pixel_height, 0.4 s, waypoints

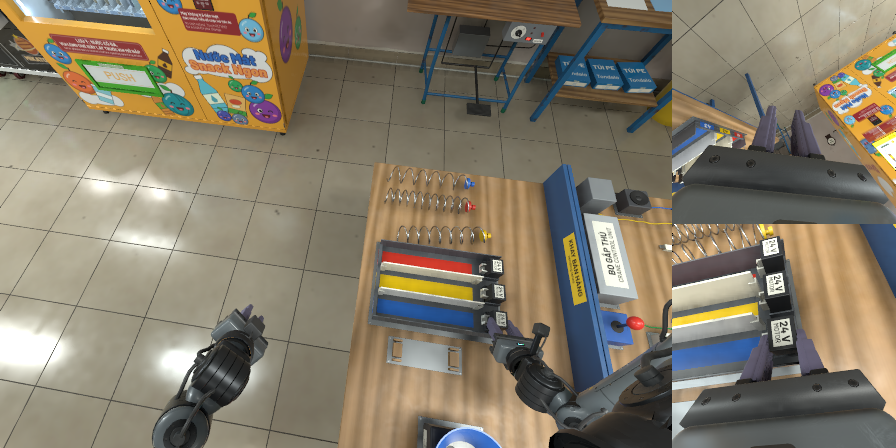R 430 873 136, 11 72 69, 99 0 -15, 35. L -184 719 130, -4 82 57, -63 -46 62, 24. Base. Camera 939, 0 90 44, 100 0 0

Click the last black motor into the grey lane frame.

R499325067499500501510 L251316220 B500500500
